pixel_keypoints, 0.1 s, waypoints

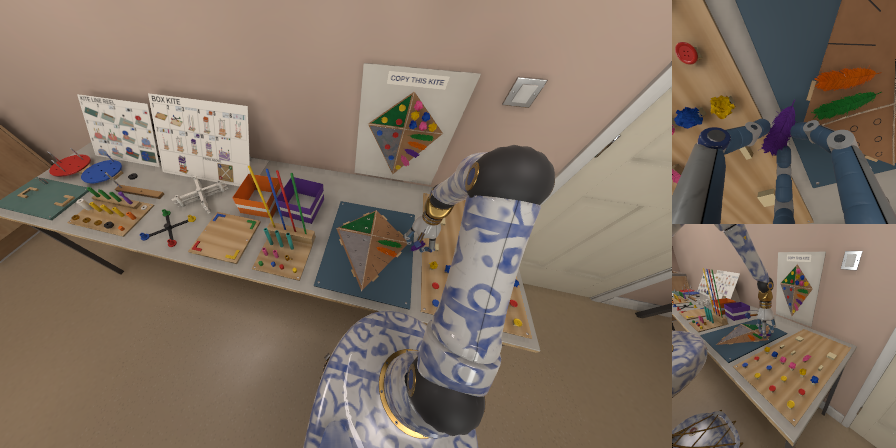R 302 72 829, 0 60 80, -43 -72 54, 27, tips 0 -26 147, 15 8 146, -18 10 146. Base. Camera 1520, 0 -60 -80

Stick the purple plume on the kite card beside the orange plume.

R579503491570537496568526488t500511496i500495499m505491497 B500501500
